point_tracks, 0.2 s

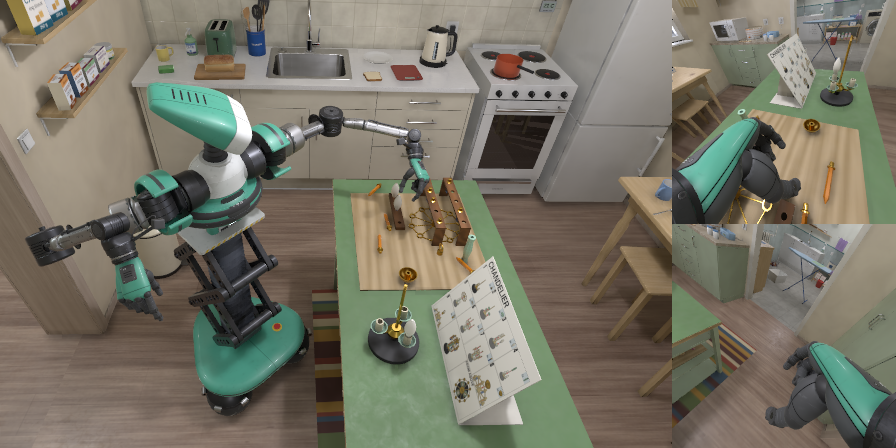R -437 198 1088, 20 66 72, 29 66 -69, 42, tips 15 8 124, 15 86 125, 6 44 75, -10 40 66, -21 39 59. L 277 -115 1697, -42 84 35, -64 -54 54, 33, tips 15 -14 124, 15 -79 125, 7 -44 74, -10 -40 66, -21 -39 59. Base. Camera 1278, 4 -73 -68
0: (132.2, 275.0, 1.002)
1: (157.8, 293.4, 1.109)
2: (158.2, 313.2, 1.067)
3: (0.015, 0.008, 0.124)
4: (0.015, 0.086, 0.125)
5: (0.006, 0.044, 0.075)
6: (-0.010, 0.040, 0.066)
7: (-0.021, 0.039, 0.059)
10: (422.1, 165.5, 1.655)
11: (402.1, 189.7, 1.711)
12: (412.0, 196.6, 1.683)
13: (0.015, -0.014, 0.124)
14: (0.015, -0.079, 0.125)
15: (0.007, -0.044, 0.074)
16: (-0.010, -0.040, 0.066)
17: (-0.021, -0.039, 0.059)
base: (0.000, 0.000, 0.000)

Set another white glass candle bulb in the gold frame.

0: (132.2, 274.9, 1.002)
1: (157.8, 293.3, 1.110)
2: (158.2, 313.2, 1.067)
3: (0.015, 0.008, 0.125)
10: (417.8, 161.5, 1.709)
11: (399.7, 186.7, 1.757)
12: (410.9, 192.5, 1.733)
13: (0.016, -0.013, 0.124)
14: (0.015, -0.080, 0.125)
